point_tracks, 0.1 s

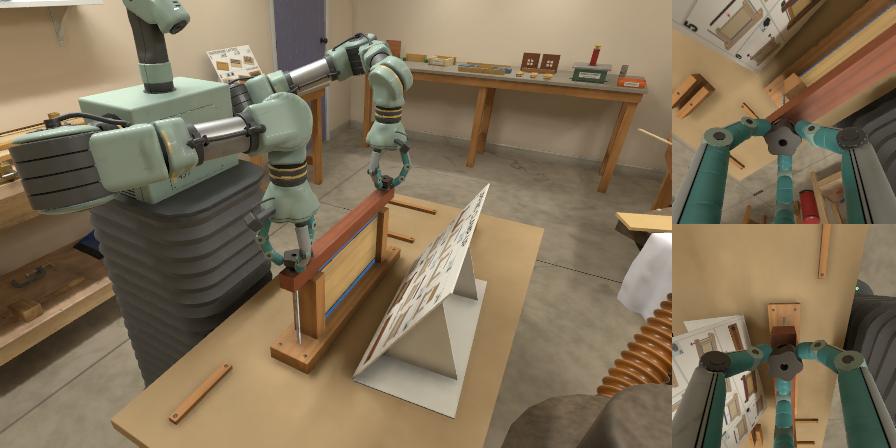R -74 59 728, 0 87 50, -48 -44 76, 33, tips 0 -24 145, 22 11 145, -21 12 145. L 118 -107 1016, 0 86 50, -62 40 -68, 32, tips 0 23 145, 22 -13 146, -21 -11 145. Base. Camera 651, 0 -87 -50
0: (288.8, 195.0, 0.668)
1: (299.2, 264.4, 0.708)
2: (287.1, 249.4, 0.748)
3: (0.000, -0.024, 0.145)
4: (0.022, 0.011, 0.145)
5: (-0.021, 0.012, 0.145)
10: (386.2, 131.5, 0.956)
11: (377.3, 182.9, 0.998)
12: (388.7, 176.0, 1.034)
13: (0.000, 0.023, 0.145)
14: (0.022, -0.013, 0.146)
15: (-0.021, -0.011, 0.145)
base: (0.000, 0.000, 0.000)

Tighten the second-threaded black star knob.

0: (289.3, 194.8, 0.669)
1: (297.5, 262.0, 0.715)
2: (289.4, 251.0, 0.744)
3: (0.000, -0.005, 0.136)
4: (-0.006, -0.001, 0.130)
5: (0.005, 0.001, 0.132)
10: (387.1, 131.1, 0.955)
11: (379.9, 181.5, 1.003)
12: (388.4, 176.7, 1.028)
13: (0.000, 0.006, 0.138)
14: (-0.004, 0.002, 0.131)
15: (0.008, -0.004, 0.129)
